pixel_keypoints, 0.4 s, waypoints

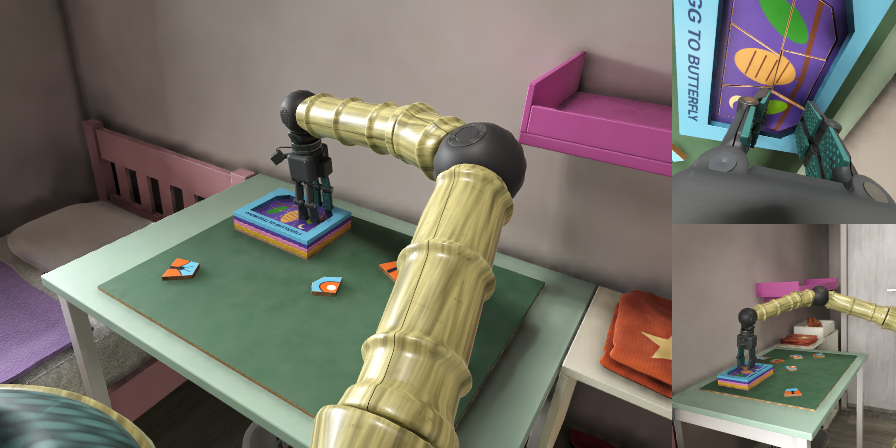R -46 -38 1196, 9 81 57, 52 -53 67, 44. Camera 619, 2 -87 -49

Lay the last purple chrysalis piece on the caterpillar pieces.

R473404500470488496488461504
